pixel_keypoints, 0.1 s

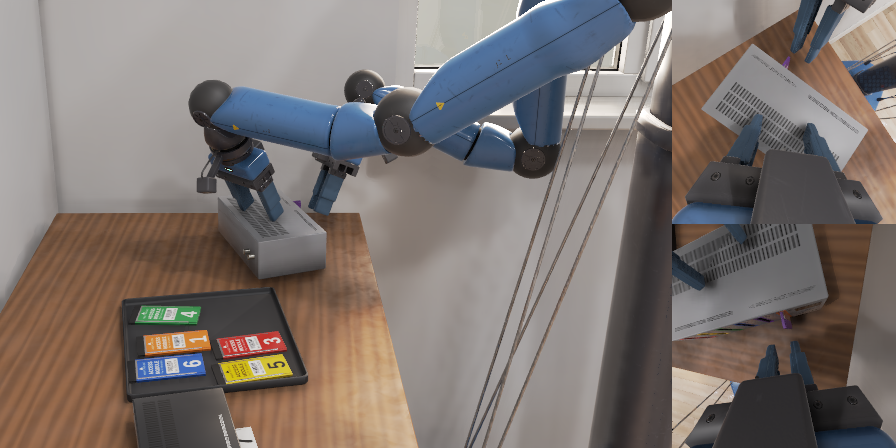R -29 -33 1666, -36 93 9, -36 -23 90, 20. L -130 -31 1563, 27 69 67, 77 26 -58, 60. Camera 660, 3 -92 -38

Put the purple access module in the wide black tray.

R502386500480480507472470506 L401411505442497503406479505
